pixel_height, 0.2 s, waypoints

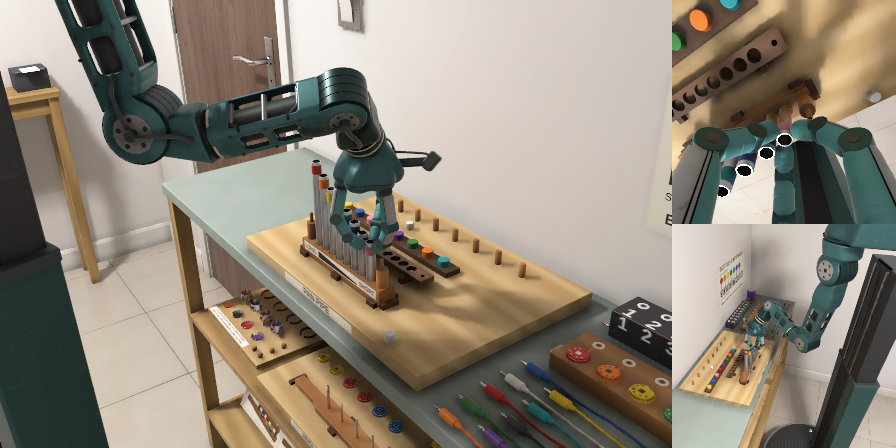R 30 454 877, 0 100 0, -46 0 -89, 15, tips 0 -15 151, 14 8 151, -14 8 151. Base. Camera 573, -2 44 90, 100 5 0

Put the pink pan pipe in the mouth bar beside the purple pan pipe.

R370224144500505500526t500483501i513508501m486508501 B500500500
